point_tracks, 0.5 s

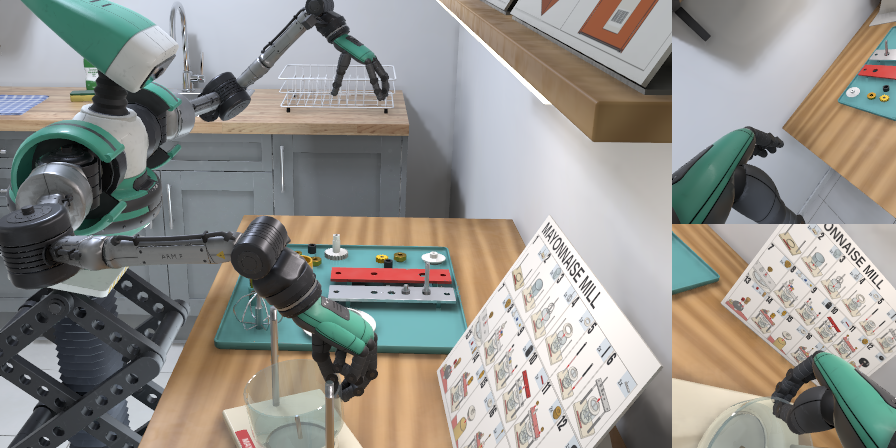R 7 209 986, -4 95 32, 100 2 5, 0, tips 15 40 124, 23 50 124, 8 52 125, -10 43 56, -22 42 51. L 51 -310 1840, 0 94 35, -92 -14 36, 96, tips 15 12 123, 21 -106 124, 4 -106 125, -13 -107 122, -28 -104 102. Base. Camera 640, 0 -94 -35
0: (344.6, 301.0, 0.948)
1: (332.7, 387.4, 0.985)
2: (348.4, 387.6, 0.986)
3: (0.015, 0.040, 0.124)
4: (0.023, 0.050, 0.124)
5: (0.008, 0.052, 0.125)
6: (-0.010, 0.043, 0.056)
7: (-0.022, 0.042, 0.051)
10: (357.4, 40.7, 1.798)
11: (334.2, 90.2, 1.861)
12: (379.7, 94.2, 1.819)
13: (0.015, 0.012, 0.123)
14: (0.021, -0.106, 0.124)
15: (0.004, -0.106, 0.125)
16: (-0.013, -0.107, 0.122)
17: (-0.028, -0.104, 0.102)
base: (0.000, 0.000, 0.000)

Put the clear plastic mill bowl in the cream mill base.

0: (348.1, 305.4, 0.949)
1: (331.5, 390.8, 0.986)
2: (347.1, 391.6, 0.988)
3: (0.017, 0.075, 0.105)
4: (0.022, 0.043, 0.121)
5: (0.005, 0.039, 0.116)
10: (357.5, 40.8, 1.798)
11: (334.3, 90.3, 1.861)
12: (379.8, 94.3, 1.819)
